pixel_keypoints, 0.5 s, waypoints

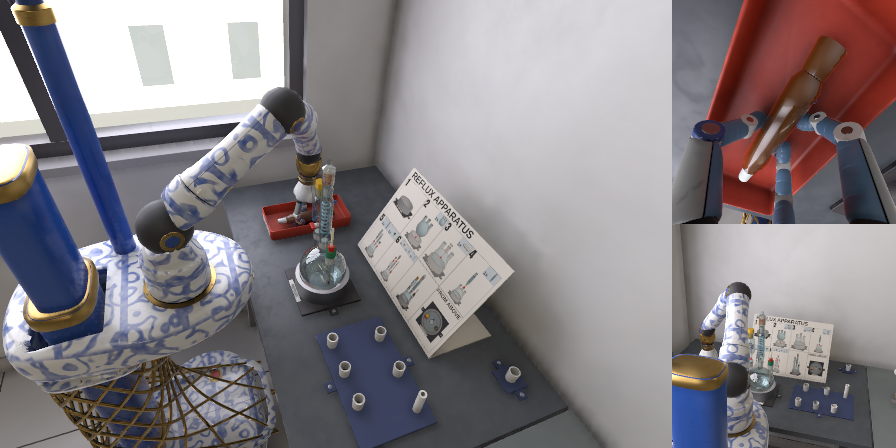R -93 -22 1327, -6 75 66, 36 63 -69, 36, tips 0 -31 146, 21 12 145, -21 11 145. Camera 881, 7 -75 -65

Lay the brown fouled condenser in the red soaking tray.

R472446501467480503474499498t500496500i503502500m497502500
